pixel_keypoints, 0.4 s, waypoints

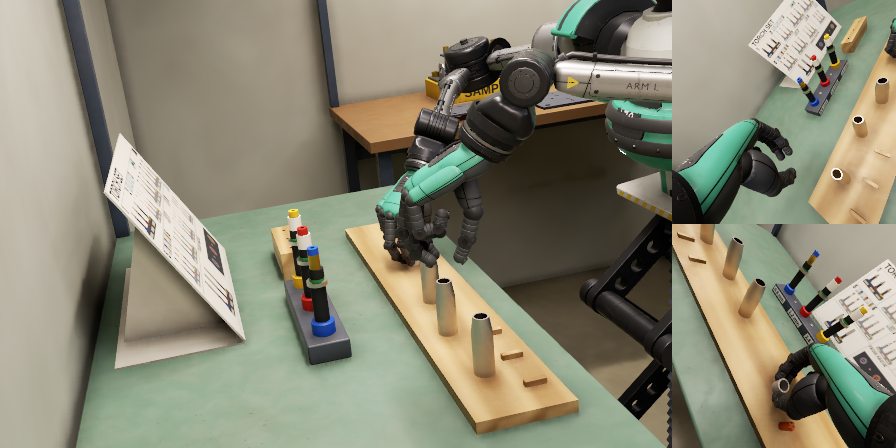R 130 51 1359, 13 94 32, -73 31 -61, 15, tips 15 31 124, 24 61 125, 6 61 125, -10 40 63, -21 39 57. L 124 32 912, 13 94 32, 94 -1 -34, 18, tips 15 -31 124, 24 -63 125, 7 -63 125, -10 -40 66, -22 -39 59. Base. Camera 519, -12 -94 -32

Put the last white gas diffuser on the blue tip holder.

R563410484575509482566516488t500505499i500498500m500497499r500501496l500501497 L598388500626540499589540501t500500500i500500500m500499499r500500501l501500499 B500500500
